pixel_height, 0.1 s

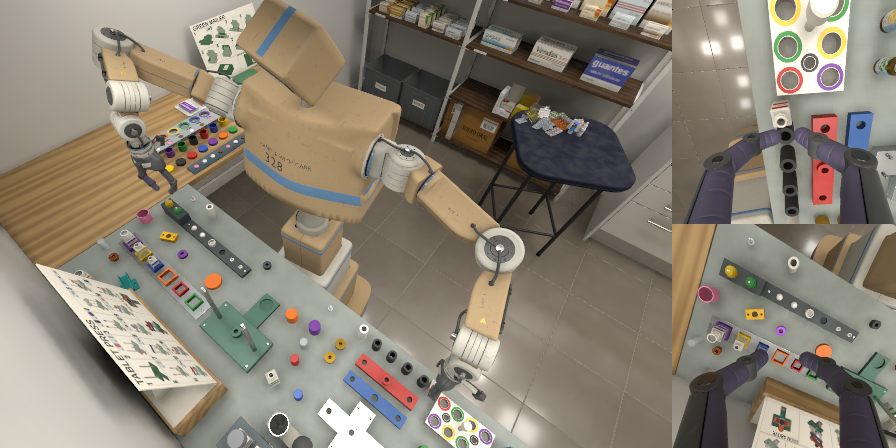R -497 779 707, 0 100 0, 97 0 -24, 32, tips 0 -25 146, 0 24 146. L 319 990 210, 0 100 1, -66 1 -75, 13, tips 0 19 143, 0 -11 141. Base. Camera 1081, 3 80 60, 100 -4 0

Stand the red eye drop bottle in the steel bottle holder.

R162187302500500500499t500500500i500500500 L438385081499498500528t500511503i500482505 B500500500
